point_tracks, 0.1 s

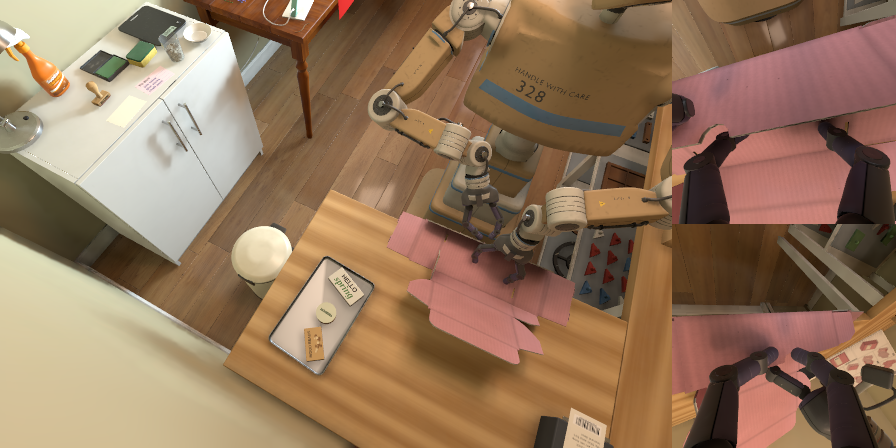R 416 30 981, 27 90 34, 89 -10 -44, 14, tips 0 -14 145, 0 16 147. L 435 129 983, -14 58 80, 78 56 -27, 79, tips 0 48 146, 0 -48 146. Base. Camera 1723, -1 -43 -90
0: (478.3, 193.9, 0.940)
1: (477.5, 234.3, 0.988)
2: (490.6, 233.2, 0.973)
3: (0.000, -0.014, 0.145)
4: (0.000, 0.016, 0.147)
10: (514.0, 246.4, 0.886)
11: (506.7, 279.7, 0.969)
12: (474.7, 258.5, 0.996)
13: (0.000, 0.048, 0.146)
14: (0.000, -0.048, 0.146)
base: (0.000, 0.000, 0.000)

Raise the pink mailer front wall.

0: (473.1, 184.9, 0.966)
1: (473.0, 225.9, 1.009)
2: (489.5, 223.3, 0.990)
3: (0.000, -0.023, 0.147)
4: (0.000, 0.018, 0.147)
10: (513.0, 246.9, 0.894)
11: (505.8, 279.7, 0.977)
12: (474.8, 259.0, 1.004)
13: (0.000, 0.047, 0.146)
14: (0.000, -0.046, 0.146)
